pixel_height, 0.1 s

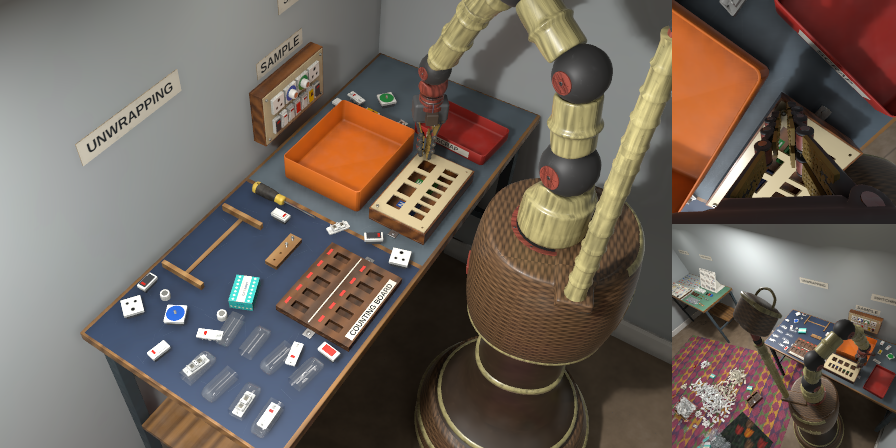R 247 1411 1528, -1 100 0, 100 1 6, 8. Base. Camera 1474, 0 75 66, 100 0 0

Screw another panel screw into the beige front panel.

R423149063500557500492 B500500500
